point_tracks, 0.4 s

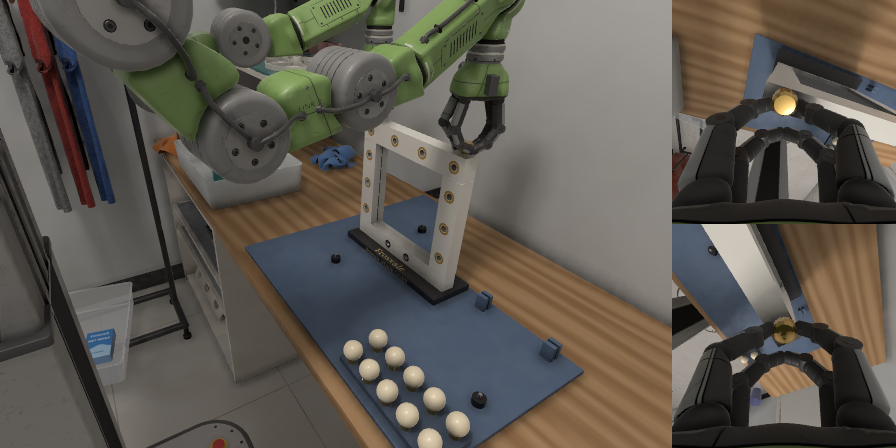R 245 -143 772, -1 87 50, 99 -5 11, 18, tips 19 -16 145, 18 18 145, -18 4 140, -18 -5 140. L 89 -257 968, -1 87 49, 75 34 -57, 18, tips 17 17 145, 18 -17 145, -18 -5 140, -18 4 140. Base. Camera 1391, 2 -87 -50
0: (479.8, 78.1, 0.712)
1: (457.8, 145.9, 0.770)
2: (477.7, 145.4, 0.774)
3: (0.019, -0.016, 0.145)
4: (0.018, 0.018, 0.145)
5: (-0.018, 0.004, 0.140)
6: (-0.018, -0.005, 0.140)
10: (376.6, 56.8, 0.909)
11: (380.1, 113.5, 0.957)
12: (366.7, 110.4, 0.979)
13: (0.017, 0.017, 0.145)
14: (0.018, -0.017, 0.145)
15: (-0.018, -0.005, 0.140)
16: (-0.018, 0.004, 0.140)
base: (0.000, 0.000, 0.000)

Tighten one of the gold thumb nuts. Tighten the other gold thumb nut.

0: (476.2, 77.6, 0.710)
1: (458.1, 144.7, 0.773)
2: (471.1, 146.2, 0.766)
3: (0.018, 0.020, 0.122)
4: (0.018, -0.035, 0.103)
5: (-0.018, -0.032, 0.111)
6: (-0.018, 0.032, 0.111)
10: (374.8, 55.6, 0.917)
11: (373.5, 111.6, 0.968)
12: (369.1, 109.0, 0.986)
13: (0.019, -0.021, 0.120)
14: (0.018, 0.034, 0.104)
15: (-0.018, 0.032, 0.111)
16: (-0.018, -0.032, 0.111)
